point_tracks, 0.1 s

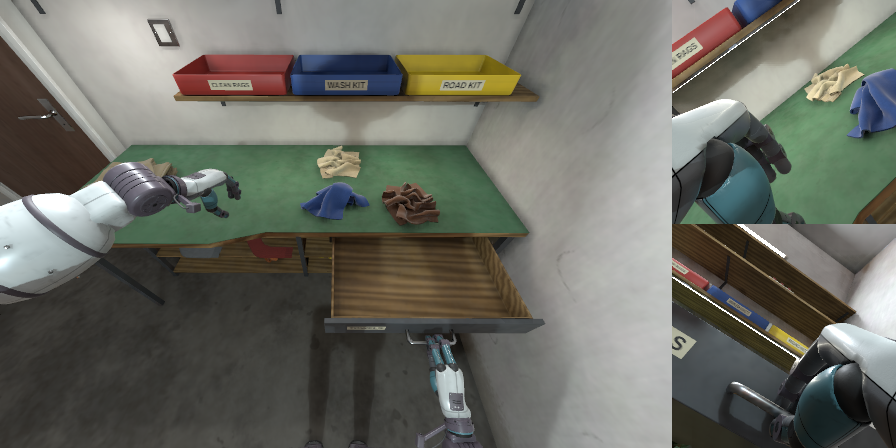R 289 365 681, 0 -44 90, 0 -90 -44, 5, tips 22 46 153, 29 71 155, 6 71 155. L -330 -63 693, 7 46 88, -25 87 -43, 47, tips 22 -25 153, 30 -91 155, 6 -92 155. Base. Head 0 49. Camera 1464, 0 -66 -75
0: (447.8, 386.6, 0.573)
1: (429.4, 345.9, 0.686)
2: (430.9, 340.5, 0.675)
3: (0.022, 0.046, 0.153)
4: (0.029, 0.071, 0.155)
5: (0.006, 0.071, 0.155)
10: (205.9, 177.9, 0.586)
11: (223.2, 211.8, 0.678)
12: (233.0, 194.0, 0.707)
13: (0.022, -0.025, 0.153)
14: (0.030, -0.091, 0.155)
15: (0.006, -0.092, 0.155)
base: (0.000, 0.000, 0.000)
head: (-0.001, 0.848)

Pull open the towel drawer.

0: (447.8, 386.6, 0.573)
1: (429.6, 345.4, 0.685)
2: (430.8, 341.1, 0.676)
5: (0.007, 0.071, 0.155)
10: (206.0, 177.9, 0.586)
11: (223.2, 211.8, 0.678)
12: (233.1, 193.9, 0.707)
13: (0.021, -0.024, 0.154)
14: (0.030, -0.090, 0.155)
